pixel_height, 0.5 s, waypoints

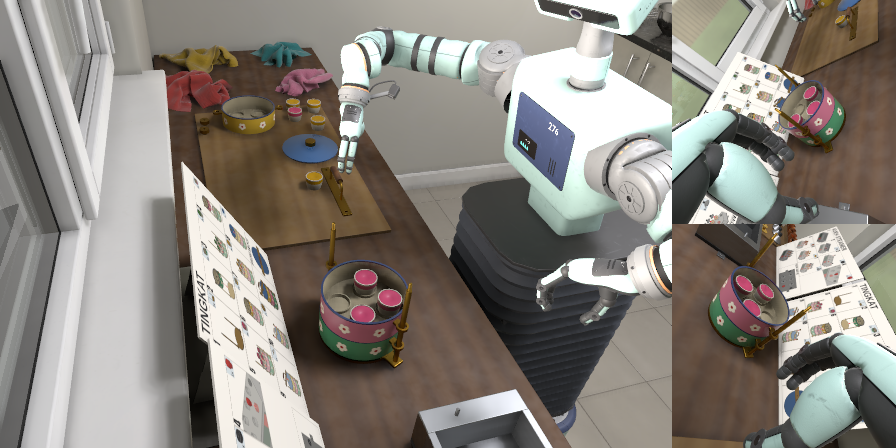R 60 580 942, -1 100 -1, -23 -1 -97, 53, tips 13 6 105, 18 72 105, 3 72 106. L 346 522 490, -7 100 5, 86 9 -50, 38, tips 13 -14 104, 18 -65 105, 4 -65 105. Base. Camera 796, 3 62 78, 100 -5 0

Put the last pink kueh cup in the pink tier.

R323129182505512512499t500500500i500500500m500500500 L567308274500500500501t500500500i500500500m500500500 B500500500
